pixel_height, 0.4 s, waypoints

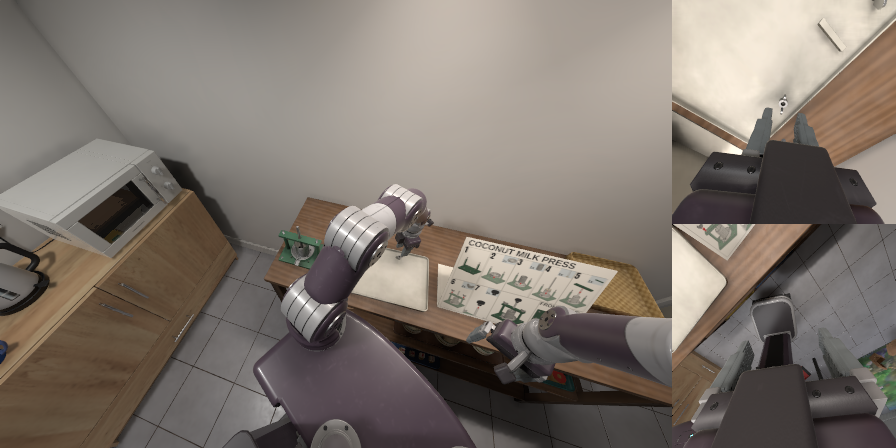R 372 609 81, 0 100 0, 68 0 -73, 94. L 274 798 486, 0 100 -1, -26 0 97, 33. Base. Head 47 52. Camera 873, 0 79 61, 100 0 0

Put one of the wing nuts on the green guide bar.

R493354264500500500500 L401249070500500500492 B500500500
